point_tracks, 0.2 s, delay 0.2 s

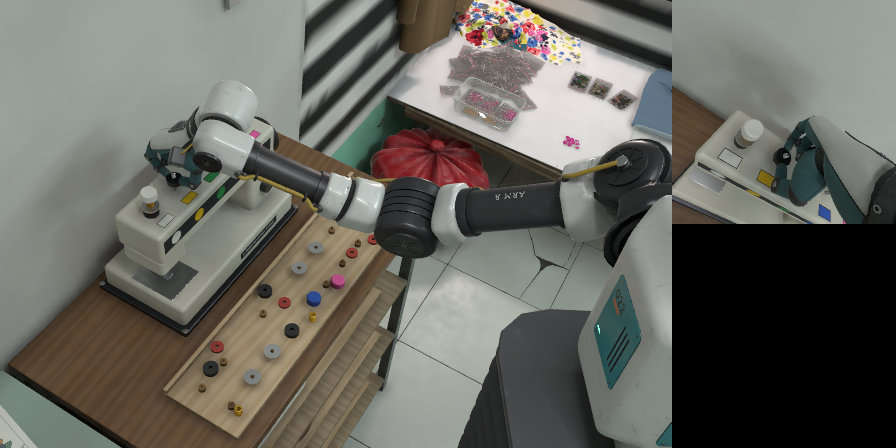R -268 -72 1339, -7 66 75, -86 -42 29, 11, tips 17 29 107, 18 64 108, 6 45 62, -10 43 56, -22 42 51. Base. Camera 1207, 7 -66 -75
0: (169.0, 126.0, 1.250)
1: (182.4, 183.6, 1.335)
2: (167.7, 176.1, 1.344)
3: (0.017, 0.029, 0.107)
4: (0.018, 0.064, 0.108)
5: (0.006, 0.045, 0.062)
6: (-0.010, 0.043, 0.056)
7: (-0.022, 0.042, 0.051)
base: (0.000, 0.000, 0.000)

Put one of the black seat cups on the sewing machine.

0: (169.6, 131.8, 1.258)
1: (180.4, 187.3, 1.344)
2: (170.9, 182.5, 1.350)
3: (0.018, 0.032, 0.104)
4: (0.019, 0.058, 0.106)
5: (0.006, 0.044, 0.063)
